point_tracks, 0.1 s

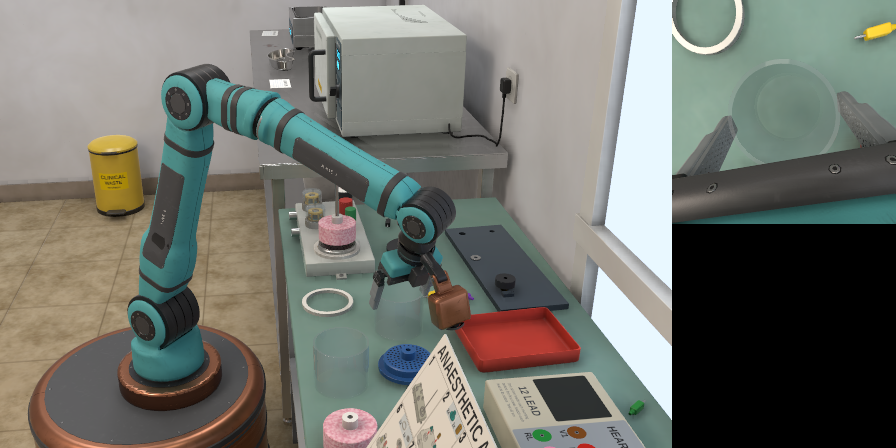R 127 142 1556, -16 71 69, 89 -19 40, 106. Base. Camera 849, -1 -91 -41
0: (412.5, 253.5, 1.474)
1: (371.1, 301.8, 1.531)
2: (425.7, 287.2, 1.582)
base: (0.000, 0.000, 0.000)

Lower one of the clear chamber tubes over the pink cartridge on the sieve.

0: (412.8, 253.3, 1.473)
1: (373.4, 301.0, 1.532)
2: (423.9, 287.6, 1.580)
